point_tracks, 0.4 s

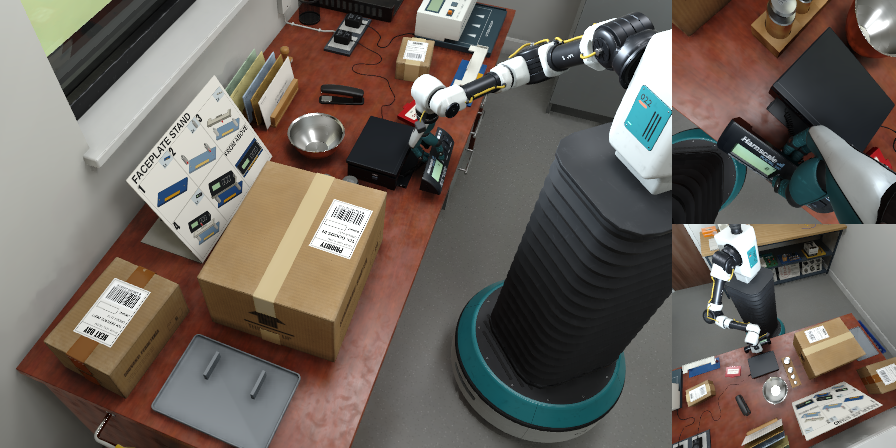R 287 -188 1678, 64 61 46, -70 24 67, 10, tips 15 33 124, 23 61 125, 5 54 125, -10 40 58, -21 40 53. Base. Camera 1284, -1 -62 -79
0: (411.2, 128.2, 1.623)
1: (440.1, 155.3, 1.668)
2: (431.6, 158.6, 1.688)
3: (0.015, 0.033, 0.124)
4: (0.023, 0.061, 0.125)
5: (0.005, 0.054, 0.125)
6: (-0.010, 0.040, 0.058)
7: (-0.021, 0.040, 0.053)
base: (0.000, 0.000, 0.000)

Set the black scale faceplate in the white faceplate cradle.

0: (405.4, 101.1, 1.587)
1: (435.1, 122.3, 1.651)
2: (429.3, 125.5, 1.663)
3: (0.016, 0.047, 0.119)
4: (0.023, 0.058, 0.124)
5: (0.005, 0.046, 0.122)
6: (-0.011, 0.042, 0.057)
7: (-0.021, 0.040, 0.052)
